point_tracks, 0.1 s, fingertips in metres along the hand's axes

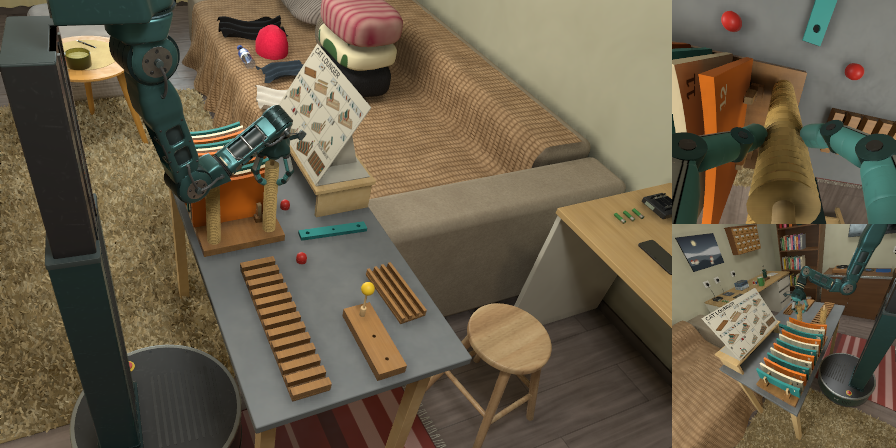R -183 -131 1670, -12 75 65, 10 66 -74, 33, tips 0 -25 151, 21 12 151, -22 13 152. Base. Camera 2014, 11 -74 -66
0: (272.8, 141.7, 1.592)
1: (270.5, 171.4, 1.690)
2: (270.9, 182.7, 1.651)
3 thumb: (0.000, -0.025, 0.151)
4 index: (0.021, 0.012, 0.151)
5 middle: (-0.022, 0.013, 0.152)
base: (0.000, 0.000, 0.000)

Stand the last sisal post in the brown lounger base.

0: (272.2, 141.2, 1.591)
1: (273.2, 172.8, 1.684)
2: (267.7, 180.1, 1.656)
3 thumb: (0.000, -0.020, 0.149)
4 index: (0.015, 0.009, 0.148)
5 middle: (-0.015, 0.009, 0.149)
